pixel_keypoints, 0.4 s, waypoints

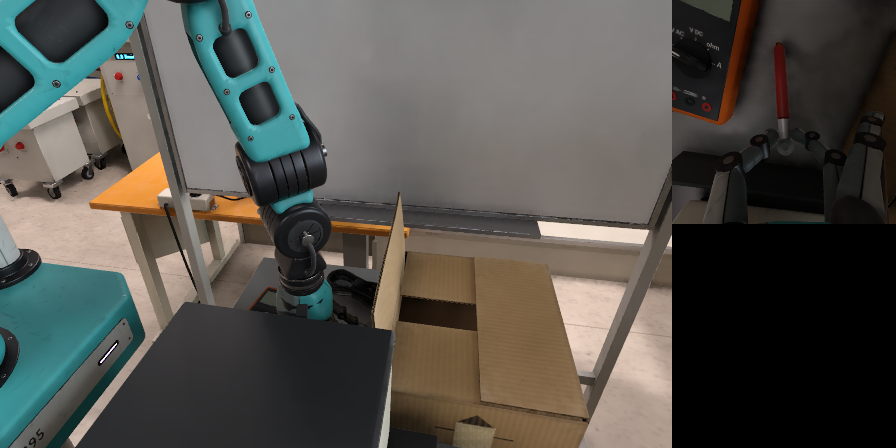R -39 178 670, 5 81 58, 100 -6 0, 12, tips 0 -13 122, 19 81 113, 0 13 123, -19 81 113. Camera 1270, -4 -84 -53

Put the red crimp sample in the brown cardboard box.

R466551499466631515479631515t500502500i500502497m500497499r500502497
